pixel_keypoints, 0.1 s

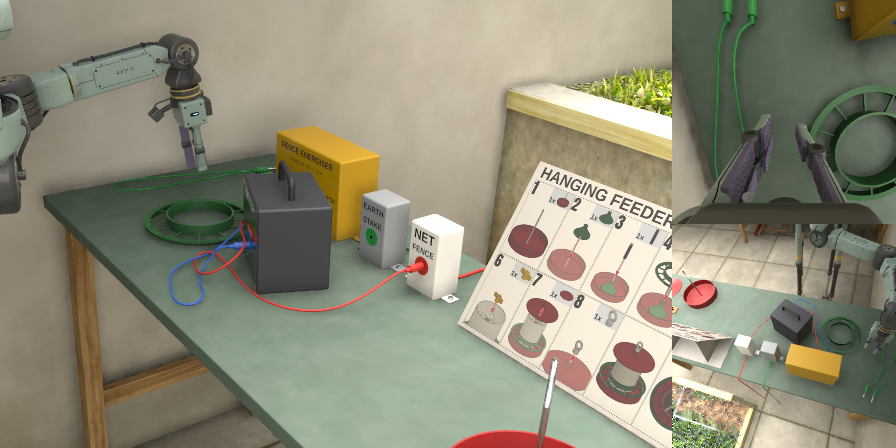R -304 -140 1785, 10 88 46, 45 38 -81, 30. Base. Camera 1465, 5 -91 -40

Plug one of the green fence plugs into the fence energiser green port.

R354329501360400501367410501 B529497500
